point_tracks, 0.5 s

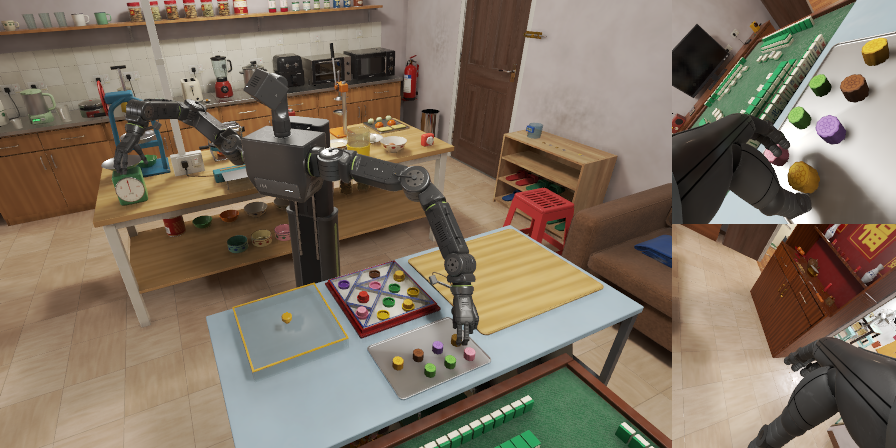R -723 -206 1471, 4 86 51, -44 47 -76, 81, tips 13 -10 103, 18 89 104, 3 90 105, -11 90 102, -24 88 86. L 354 318 1188, 4 86 51, -1 -51 86, 52, tips 13 -7 105, 20 -72 105, 5 -72 105, -8 -34 56, -18 -33 50. Base. Camera 934, -4 -86 -50
0: (123.6, 133.1, 1.410)
1: (145.0, 160.7, 1.509)
2: (122.0, 170.9, 1.433)
3: (0.013, -0.010, 0.103)
4: (0.018, 0.089, 0.104)
5: (0.003, 0.090, 0.105)
6: (-0.011, 0.090, 0.102)
7: (-0.024, 0.088, 0.086)
10: (461.9, 301.0, 1.127)
11: (453.8, 323.7, 1.219)
12: (460.4, 342.0, 1.156)
13: (0.013, -0.007, 0.105)
14: (0.020, -0.072, 0.105)
15: (0.005, -0.072, 0.105)
16: (-0.008, -0.034, 0.056)
17: (-0.018, -0.033, 0.050)
base: (0.000, 0.000, 0.000)

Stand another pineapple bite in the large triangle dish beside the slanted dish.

10: (461.2, 304.6, 1.136)
11: (453.8, 328.7, 1.222)
12: (459.1, 343.4, 1.172)
13: (0.013, -0.013, 0.105)
14: (0.020, -0.062, 0.105)
15: (0.005, -0.063, 0.105)
17: (-0.018, -0.033, 0.049)
